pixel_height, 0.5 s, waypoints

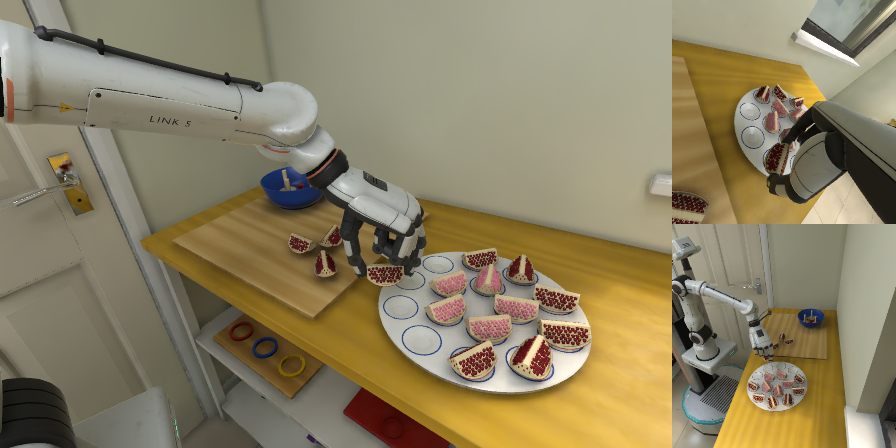R 53 361 492, -1 100 0, 100 1 -6, 37, tips 21 27 176, 21 106 178, 9 64 89, -14 61 79, -31 59 72. Base. Camera 452, -4 48 88, 100 9 0

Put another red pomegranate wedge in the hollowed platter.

R418313061500502499485t500507499i501494499m500499500r500501500l501500500 B500500500
